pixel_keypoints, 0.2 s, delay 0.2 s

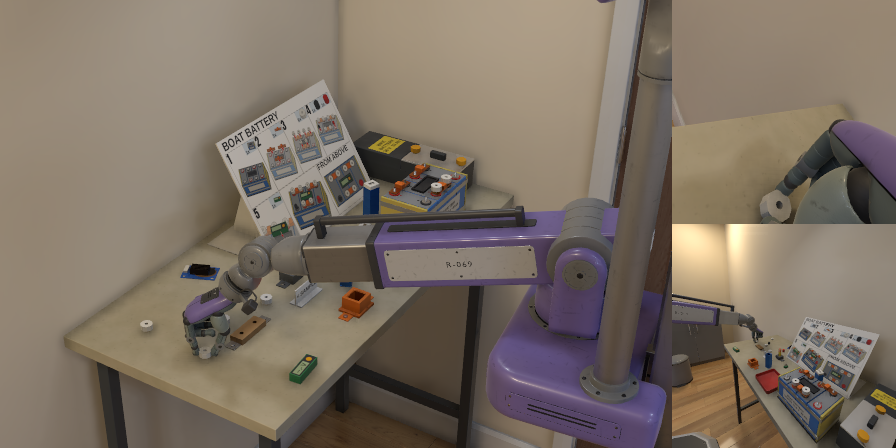R -250 240 2019, 0 87 50, -100 -1 0, 4, tips 15 31 122, 15 65 122, 7 35 83, -8 31 75, -17 31 66. Base. Camera 1245, 0 -86 -50

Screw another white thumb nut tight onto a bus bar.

R365594495374672495364672495t502513496i502487497m500498494r500498494l502499493 B500500500
